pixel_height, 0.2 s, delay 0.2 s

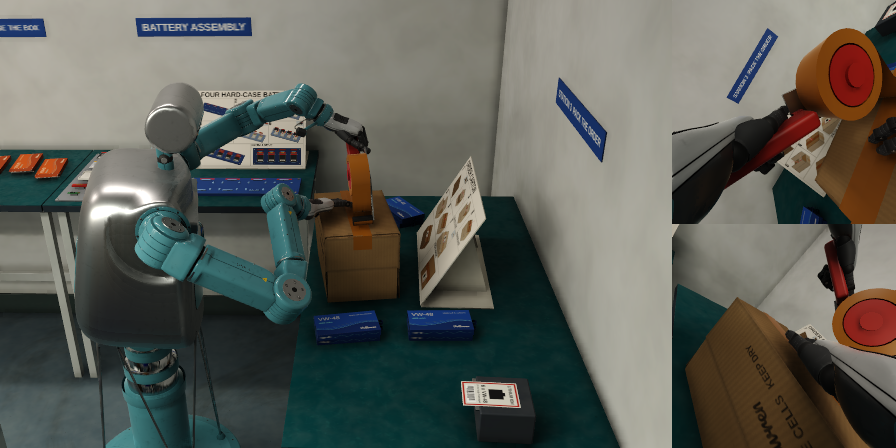R -30 908 1783, 29 93 22, 73 -36 58, 25, tips 56 104 75, 26 140 101, 3 147 108. L 52 748 1930, 30 94 17, -94 25 25, 0, tips 65 -97 78, 21 -42 76, 5 -43 70. Base. Camera 1066, -1 45 90, 100 1 0

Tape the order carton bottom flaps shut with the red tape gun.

R311240162494469505501t499500500i501504496m502499501 L356154313501500499500t499501501i500500494m500498493
